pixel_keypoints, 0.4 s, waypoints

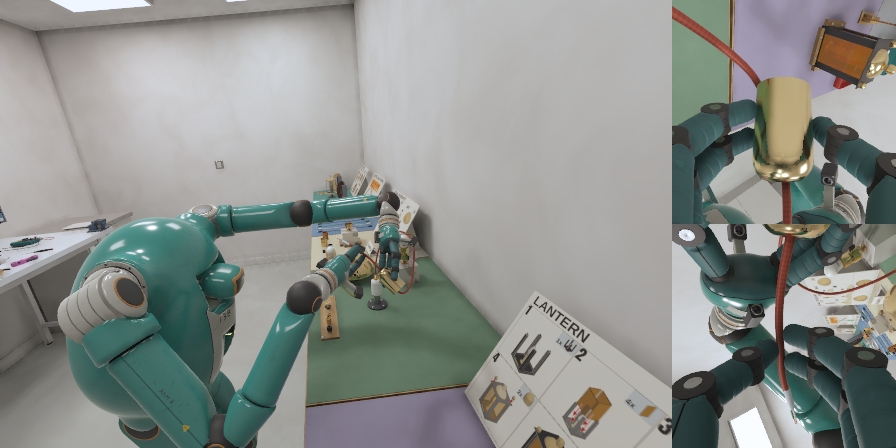R 61 80 801, 54 -31 78, -33 78 54, 3, tips 0 -12 147, 12 8 148, -12 7 147. L 144 142 782, -5 87 -49, 11 -48 -87, 37, tips 0 28 146, 12 -27 146, -12 -26 146. Base. Camera 643, -10 -95 -30

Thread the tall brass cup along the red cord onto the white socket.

R492549518517518519514524514t500509496i500493497m500494497 L548513536555565537547575514t500492498i500506498m500506498
